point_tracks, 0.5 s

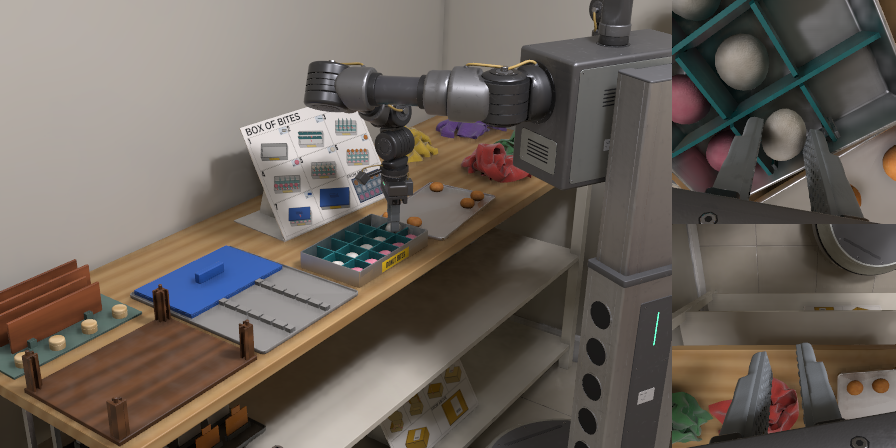R 683 -349 2441, 0 91 41, -42 37 -83, 20. L 142 -2 2330, 1 91 40, -13 -40 91, 31. Camera 991, -1 -91 -41
0: (603.9, 42.4, 2.391)
1: (599.9, 86.3, 2.457)
2: (597.0, 90.2, 2.424)
10: (393.1, 177.0, 2.282)
11: (390.4, 218.2, 2.354)
12: (394.2, 226.5, 2.307)

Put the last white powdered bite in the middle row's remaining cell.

10: (392.4, 182.2, 2.287)
11: (389.8, 223.3, 2.358)
12: (393.4, 231.5, 2.313)
